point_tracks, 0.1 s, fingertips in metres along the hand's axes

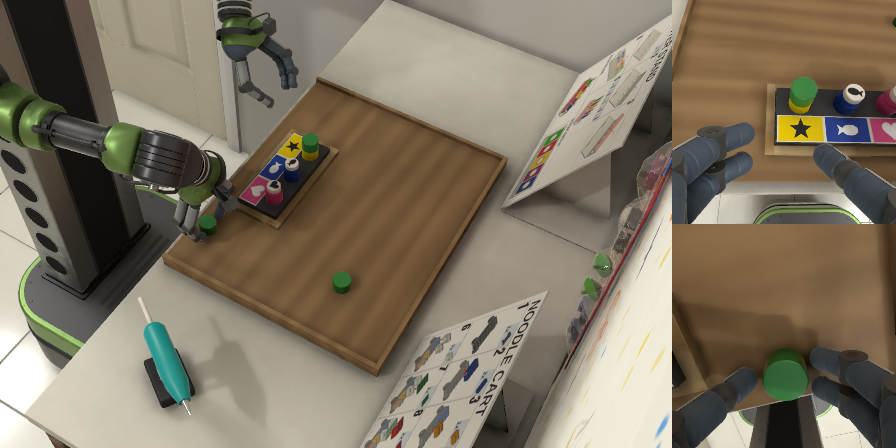R -223 -5 1453, -4 60 80, -64 60 -48, 37, tips 0 -28 146, 12 27 146, -12 27 146. L -107 -243 1518, 51 76 41, -56 65 -51, 42, tips 0 30 146, 12 -29 147, -12 -29 147. Base. Camera 1201, 3 -60 -80
0: (200.6, 175.7, 1.357)
1: (218.4, 210.4, 1.467)
2: (194.9, 230.2, 1.439)
3 thumb: (0.000, -0.028, 0.146)
4 index: (0.012, 0.027, 0.146)
5 middle: (-0.012, 0.027, 0.146)
10: (239.9, 32.7, 1.470)
11: (266.0, 98.8, 1.502)
12: (286.4, 79.6, 1.534)
13 thumb: (0.000, 0.030, 0.146)
14 index: (0.012, -0.029, 0.147)
15 middle: (-0.012, -0.029, 0.147)
base: (0.000, 0.000, 0.000)

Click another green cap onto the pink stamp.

0: (200.6, 175.7, 1.357)
1: (216.7, 211.9, 1.464)
2: (196.8, 228.6, 1.441)
3 thumb: (0.000, -0.023, 0.146)
4 index: (0.012, 0.022, 0.147)
5 middle: (-0.012, 0.022, 0.146)
10: (240.0, 32.8, 1.470)
11: (266.2, 98.8, 1.503)
12: (286.4, 79.7, 1.534)
13 thumb: (0.000, 0.029, 0.145)
15 middle: (-0.012, -0.030, 0.147)
